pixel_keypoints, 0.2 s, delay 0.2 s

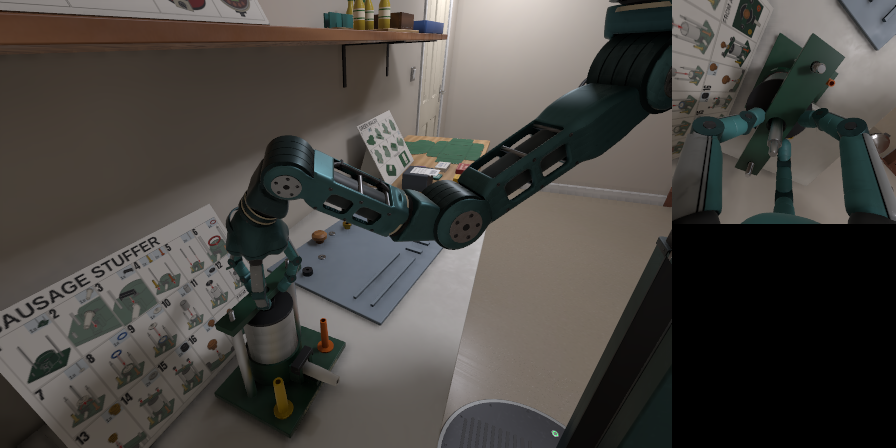R -118 115 560, 2 87 49, 89 20 -40, 41, tips 0 -34 152, 24 14 150, -22 13 151. Base. Camera 1414, -5 -88 -47

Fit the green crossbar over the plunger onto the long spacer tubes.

R421509499415590502448607496t500494500i506504500m494503500 B500500500
